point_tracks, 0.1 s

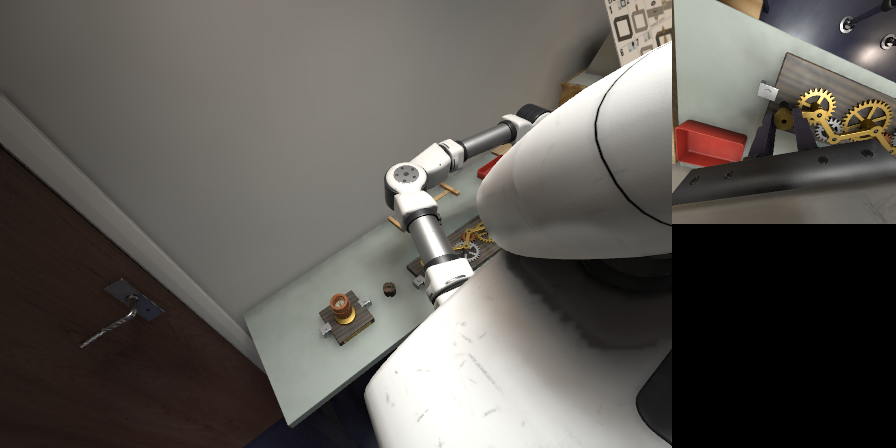R 527 -93 889, 26 69 68, -41 71 -57, 25. Base. Camera 746, -26 -69 -68
0: (524.5, 155.9, 0.808)
1: (518.5, 185.7, 0.902)
2: (517.5, 195.9, 0.877)
base: (0.000, 0.000, 0.000)

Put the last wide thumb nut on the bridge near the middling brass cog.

0: (524.6, 156.1, 0.809)
1: (520.3, 188.9, 0.893)
2: (516.0, 192.7, 0.888)
